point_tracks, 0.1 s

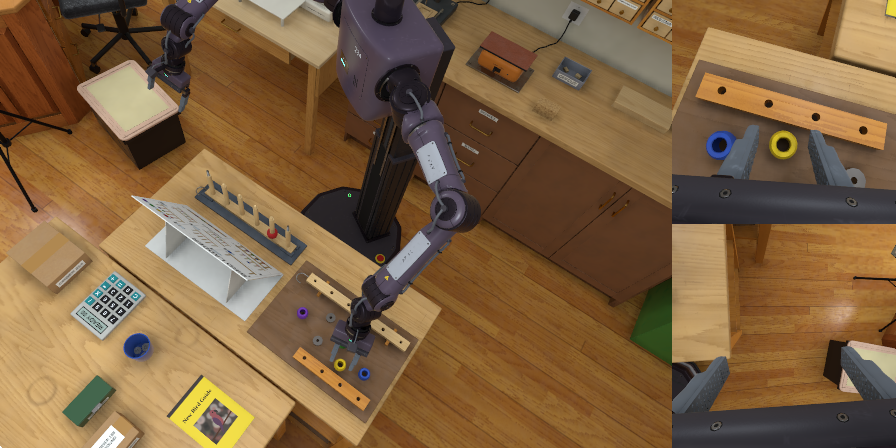R -545 -409 1540, -41 51 76, -80 -59 -4, 110. L 19 392 1367, -29 81 51, -91 -40 12, 48. Base. Camera 2326, 9 -47 -88
0: (171.0, 67.4, 1.450)
1: (181.9, 107.8, 1.543)
2: (148.8, 83.5, 1.538)
10: (354.6, 331.0, 1.306)
11: (330.7, 355.1, 1.371)
12: (352.4, 365.5, 1.362)
base: (0.000, 0.000, 0.000)

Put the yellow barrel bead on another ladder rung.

0: (171.1, 67.4, 1.450)
1: (181.9, 107.8, 1.543)
2: (148.9, 83.4, 1.538)
10: (354.4, 331.0, 1.307)
11: (330.5, 355.0, 1.372)
12: (352.2, 365.4, 1.364)
